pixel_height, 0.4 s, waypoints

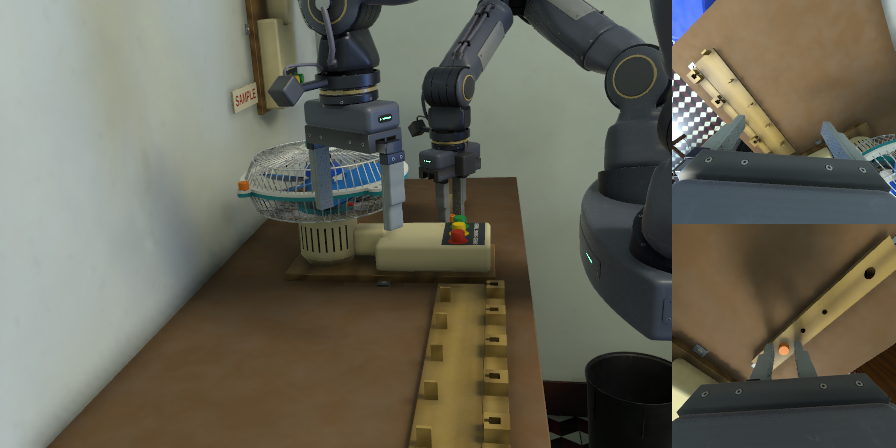R 179 379 1161, 0 100 0, 78 0 63, 28. L 6 226 736, 0 100 0, -62 0 78, 110. Base. Camera 407, -2 31 95, 100 8 0

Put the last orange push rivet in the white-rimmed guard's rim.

R450212029500500500482 L355207181 B500501500
